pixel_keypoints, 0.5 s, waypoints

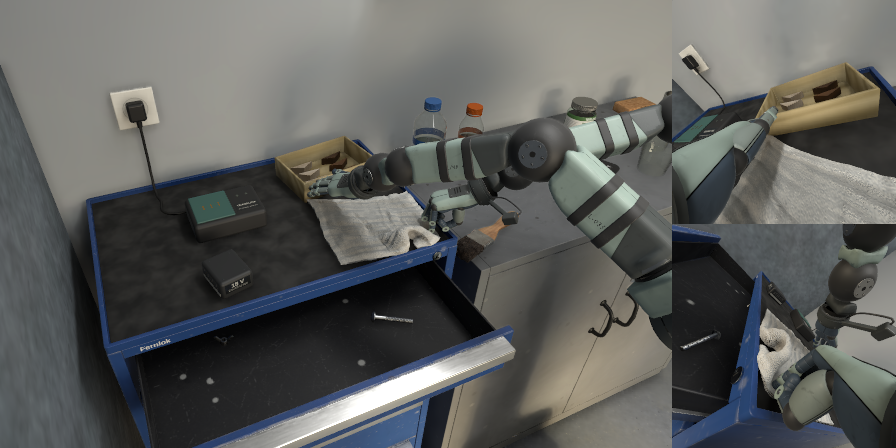R 199 16 1080, -27 75 60, -96 -25 -12, 0, tips 18 37 68, 14 44 106, 5 36 62, -8 34 56. L 31 -52 1142, 16 47 87, 89 32 -33, 24, tips 46 -87 63, 22 -119 84, 4 -128 86, -15 -122 81. Camera 806, 0 -79 -61

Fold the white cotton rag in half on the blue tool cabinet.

R617452509600522509591518509t500501500i500501500m500500500r500500500 L498417508517468506496458508t500500500i500498497m500499499r500499499
